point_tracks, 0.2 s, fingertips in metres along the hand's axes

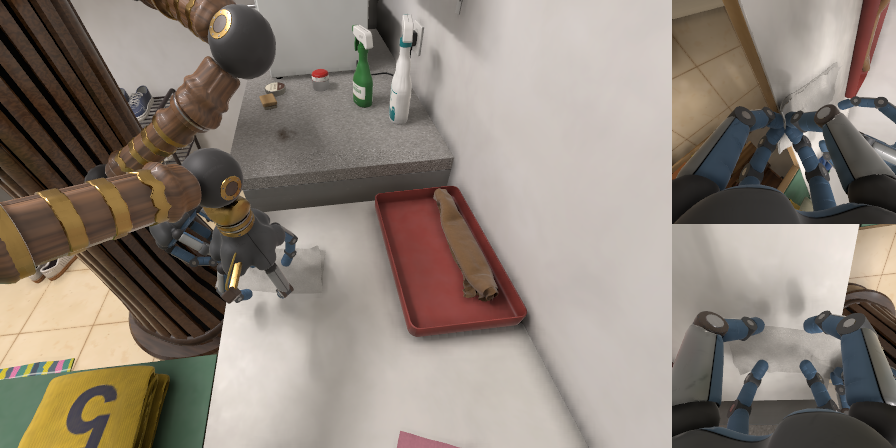R -146 109 650, 9 61 79, -70 -53 48, 82, tips 0 -51 179, 51 0 179, 0 50 179, -50 0 179. L -265 71 748, 77 56 31, 59 -80 -4, 5, tips 0 14 175, 11 -1 173, 1 -11 174, -11 4 173. Base. Camera 1419, -5 -68 -74
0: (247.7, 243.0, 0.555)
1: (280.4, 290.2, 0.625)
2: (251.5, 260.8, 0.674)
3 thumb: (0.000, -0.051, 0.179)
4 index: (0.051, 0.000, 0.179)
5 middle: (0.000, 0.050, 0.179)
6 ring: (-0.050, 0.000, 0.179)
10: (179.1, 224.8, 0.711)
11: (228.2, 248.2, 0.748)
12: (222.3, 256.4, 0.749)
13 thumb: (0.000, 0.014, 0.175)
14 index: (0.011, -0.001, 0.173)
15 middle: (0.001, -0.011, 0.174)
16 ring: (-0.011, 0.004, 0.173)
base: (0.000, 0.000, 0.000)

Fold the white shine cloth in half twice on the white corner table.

0: (239.7, 255.8, 0.531)
1: (276.1, 301.1, 0.605)
2: (249.3, 266.9, 0.655)
3 thumb: (0.000, -0.051, 0.178)
4 index: (0.050, 0.000, 0.179)
5 middle: (0.000, 0.051, 0.179)
6 ring: (-0.051, 0.000, 0.179)
10: (179.4, 223.9, 0.709)
11: (227.7, 248.9, 0.747)
12: (222.8, 255.5, 0.747)
13 thumb: (0.000, 0.002, 0.168)
14 index: (-0.006, 0.000, 0.162)
15 middle: (0.000, 0.007, 0.162)
16 ring: (0.006, 0.000, 0.162)
